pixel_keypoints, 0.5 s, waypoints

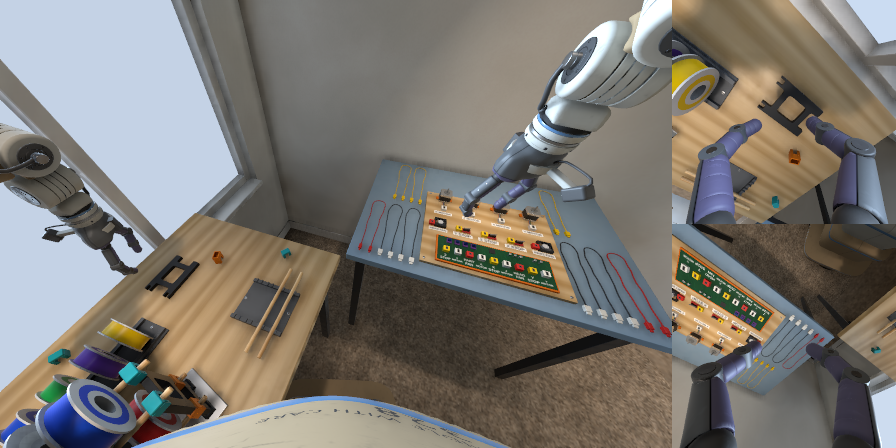R 283 -33 424, 1 53 85, -97 22 -13, 52, tips 0 -34 146, 0 34 147. L -516 88 573, 0 68 74, -39 -68 62, 52, tips 0 34 146, 0 -34 147. Base. Camera 1400, 0 -67 -74

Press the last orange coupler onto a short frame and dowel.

R693399499665467500629480498t500500500i500500500 L262503498301536495297565503t500500500i500500500 B524490478
